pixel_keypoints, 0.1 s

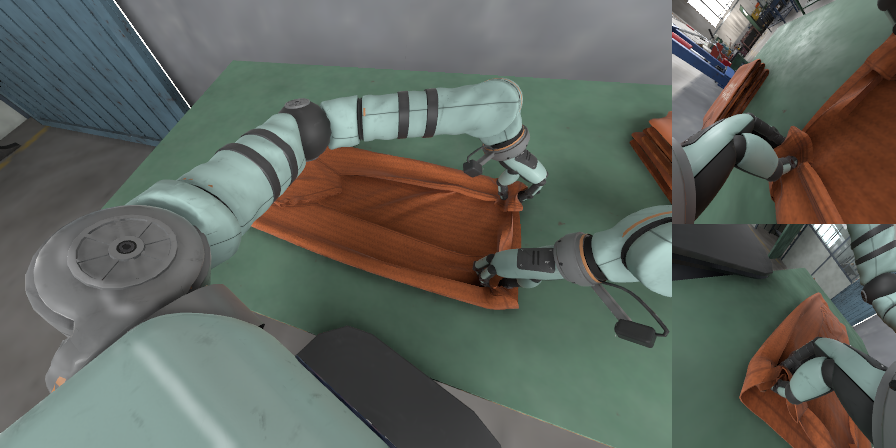R 265 98 429, 14 49 86, -92 -26 29, 1, tips 13 34 103, 17 48 105, 4 49 104. L 341 -54 505, 13 49 86, -93 -25 29, 4, tips 13 -33 103, 17 -49 105, 4 -50 105. Base. Head 38 50. Camera 467, -14 -49 -86

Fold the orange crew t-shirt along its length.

R693544503662588503651583500t502516493i500488495m500495498 L703392506665457503675460506t502483493i499513495m500507497 B500500500
